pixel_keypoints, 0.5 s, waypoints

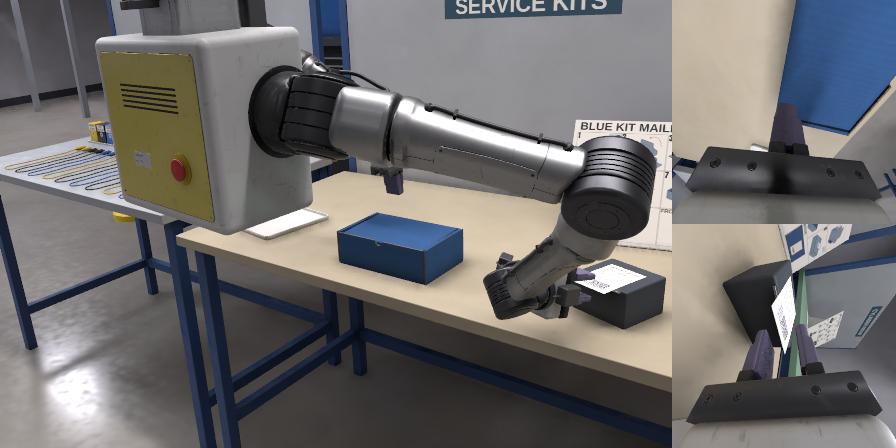R 437 109 1197, 86 -3 51, 11 -97 -23, 30. L 139 -85 1587, 16 89 43, -63 42 -65, 0. Base. Camera 1416, -7 -94 -33

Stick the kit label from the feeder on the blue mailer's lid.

R705597512749606511753571512 L551374500 B500500500
